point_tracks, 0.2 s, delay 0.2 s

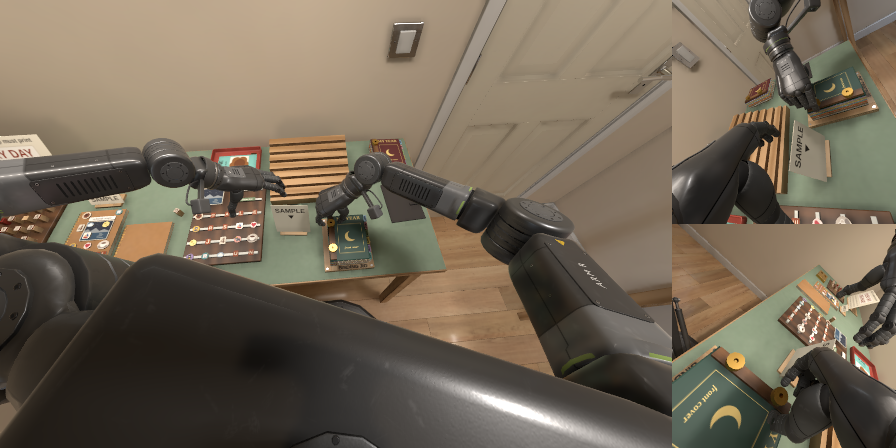R -13 -7 672, 0 47 88, -98 16 -8, 21, tips 15 22 124, 15 73 125, 6 43 74, -10 41 64, -22 40 58. L -206 -54 600, 1 47 88, -87 43 -23, 96, tips 15 23 116, 22 -117 117, 4 -117 119, -13 -118 115, -28 -113 96. Base. Head 17 62. Camera 669, 0 -47 -88
0: (329.5, 198.1, 0.566)
1: (337.3, 219.7, 0.673)
2: (323.8, 222.0, 0.670)
3: (0.015, 0.022, 0.124)
4: (0.015, 0.073, 0.125)
5: (0.006, 0.043, 0.074)
6: (-0.010, 0.041, 0.064)
7: (-0.022, 0.040, 0.058)
10: (241.4, 173.0, 0.495)
11: (237.2, 212.1, 0.587)
12: (278.3, 194.1, 0.614)
13: (0.015, 0.023, 0.116)
14: (0.022, -0.117, 0.117)
15: (0.004, -0.117, 0.119)
16: (-0.013, -0.118, 0.115)
17: (-0.028, -0.113, 0.096)
base: (0.000, 0.000, 0.000)
head: (0.295, 1.080)

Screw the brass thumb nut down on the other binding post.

0: (328.9, 198.3, 0.566)
1: (333.7, 217.2, 0.678)
2: (326.1, 224.9, 0.666)
3: (0.015, 0.026, 0.124)
4: (0.015, 0.065, 0.125)
5: (0.007, 0.044, 0.074)
6: (-0.010, 0.041, 0.065)
7: (-0.021, 0.039, 0.059)
10: (241.1, 172.9, 0.495)
11: (237.0, 212.0, 0.588)
12: (278.0, 194.0, 0.614)
14: (0.021, -0.117, 0.117)
15: (0.004, -0.118, 0.118)
17: (-0.028, -0.114, 0.095)
